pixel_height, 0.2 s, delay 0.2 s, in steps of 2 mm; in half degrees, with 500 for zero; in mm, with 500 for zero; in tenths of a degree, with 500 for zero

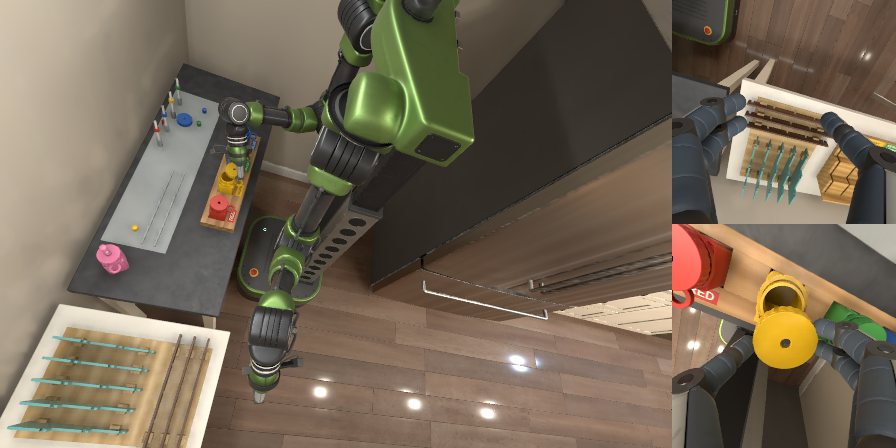R -30 1015 663, -3 100 4, -40 -5 92, 52, tips 0 -34 145, 12 35 146, -12 35 147. L 98 861 10, 0 100 0, 9 0 -100, 70, tips 0 44 146, 12 -43 147, -12 -43 147. Base. Camera 2012, 30 85 43, 94 -33 0

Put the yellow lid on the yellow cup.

R230169497499474502485t500509498i500492499m500492499 L256369575500500500501t500500500i500500500m500500500 B500500500
